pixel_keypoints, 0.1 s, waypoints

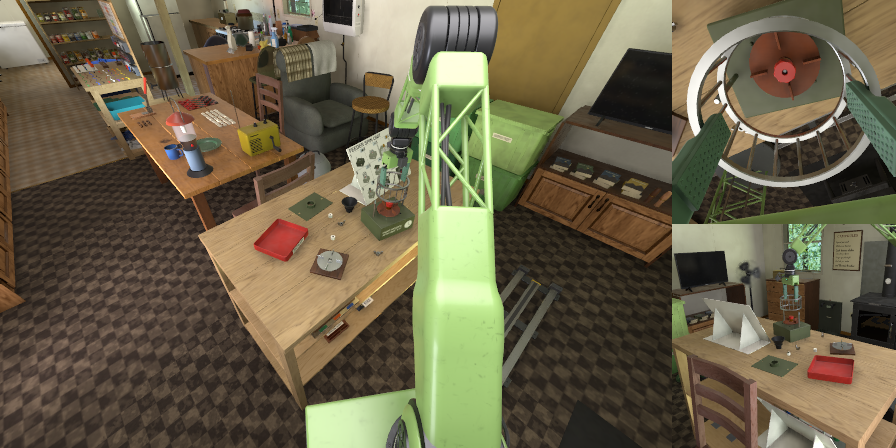R 238 -178 1135, 0 73 68, 88 -32 35, 98. Base. Head -8 43. Camera 892, 0 -73 -68

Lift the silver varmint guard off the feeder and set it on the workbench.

R561394499544439498569426501 B500500500 E499500
